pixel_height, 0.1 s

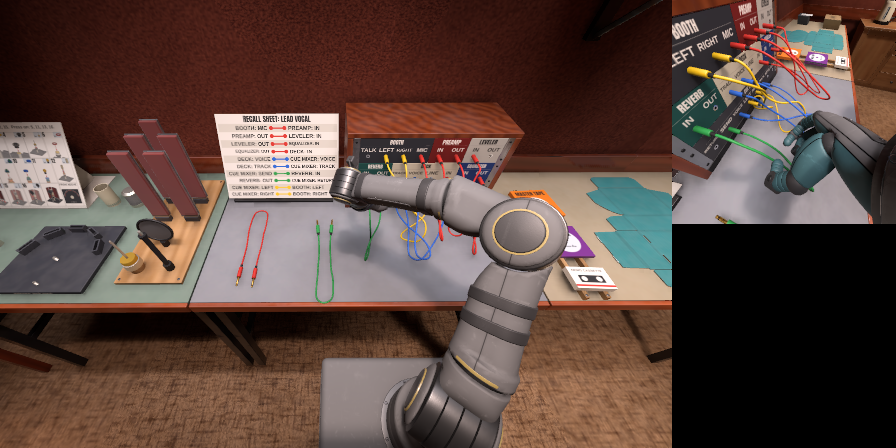R 91 528 535, -19 77 60, 95 29 -7, 13, tips 14 21 90, 14 57 92, 5 37 63. Base. Head 0 49. Camera 710, 0 75 66, 100 0 0

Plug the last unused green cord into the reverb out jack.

R349215135502499484501t500500500i500500500m500501500
